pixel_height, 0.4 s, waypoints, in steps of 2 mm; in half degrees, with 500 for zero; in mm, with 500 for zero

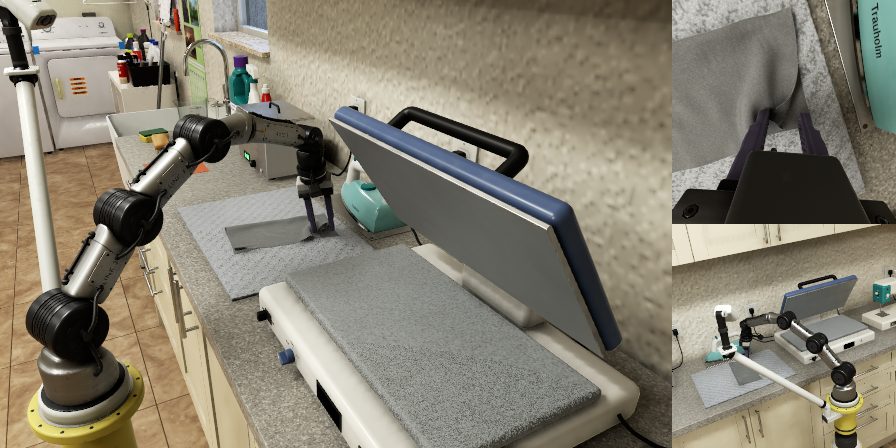R -32 569 1167, 14 98 16, 99 -14 -2, 32. Camera 1509, 0 43 90, 100 0 0

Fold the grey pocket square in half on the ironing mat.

R339226469500500500500
